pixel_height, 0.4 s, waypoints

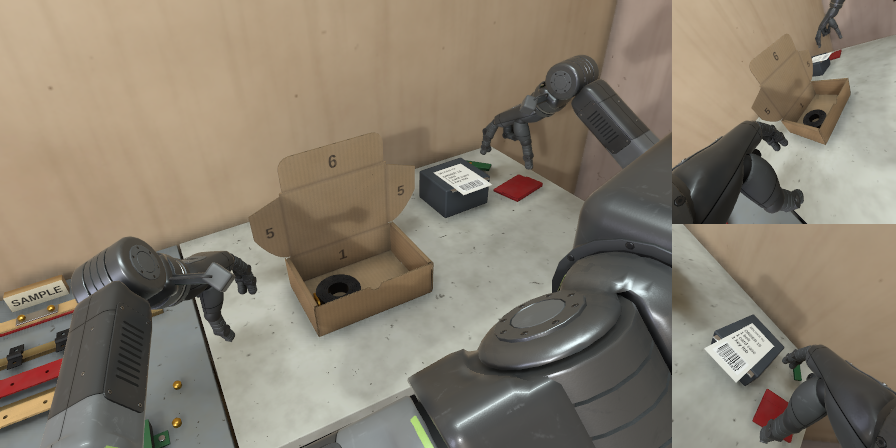R 329 541 966, 0 100 0, -62 0 78, 95, tips 15 -8 124, 24 102 125, 7 102 125, -10 40 66, -22 39 60. L -192 498 504, 17 98 10, -19 14 -97, 67, tips 15 -6 124, 24 -88 126, 6 -88 125, -10 -40 66, -21 -39 60. Base. Camera 658, -6 58 81, 100 10 0

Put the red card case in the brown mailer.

R519153099500499500499t500501500i500500500m500500500r500500499l500500500 L236308160t500499500i500500500m500500500r500500500l500500500 B500500500
